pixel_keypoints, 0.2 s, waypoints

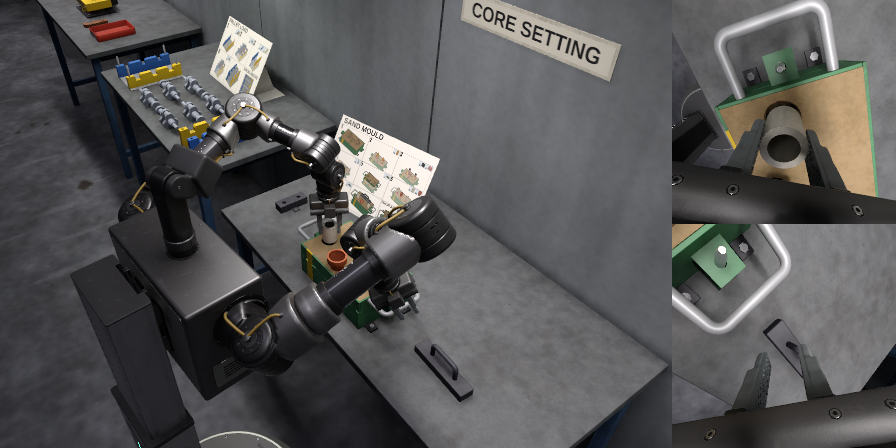R 184 223 1472, 46 64 62, 88 -44 -20, 31. L -19 15 1724, 1 77 64, 100 -6 5, 43. Base. Camera 1269, -1 -77 -64

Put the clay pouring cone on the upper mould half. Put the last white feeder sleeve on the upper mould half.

R564619478577659482594642483 L492458500501505500484507500 B500500500
